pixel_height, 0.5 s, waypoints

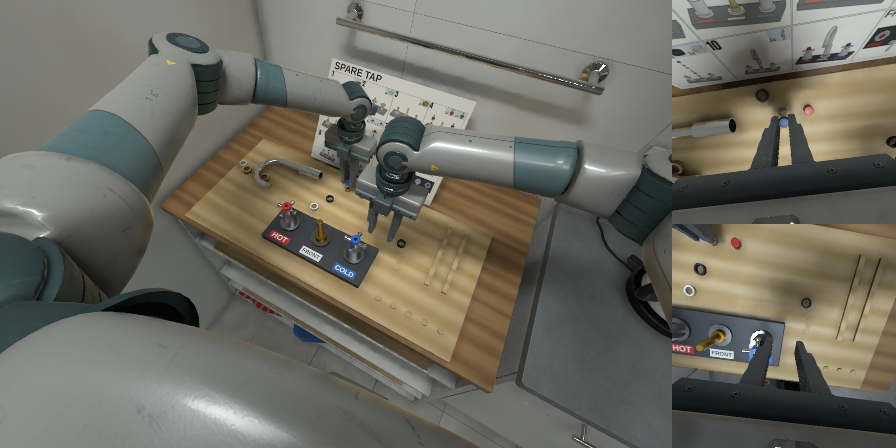R 105 598 374, 0 100 0, 87 0 -50, 37. L 37 678 600, 0 100 0, 87 0 -50, 15. Base. Head 24 56. Camera 739, 0 84 55, 100 0 0

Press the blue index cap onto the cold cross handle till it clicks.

R430232120500500500500 L352198136499500500492 B500500500
